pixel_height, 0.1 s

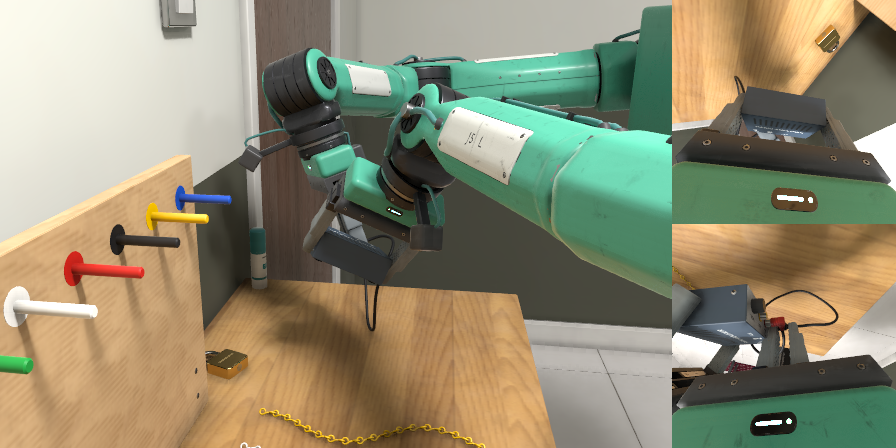R 24 268 787, 33 94 -10, -22 18 96, 13. L 15 265 711, -45 79 41, -89 -44 -11, 90. Camera 406, 0 30 95, 100 0 0

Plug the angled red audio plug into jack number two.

R352230147500500501500 L349255142500500500490
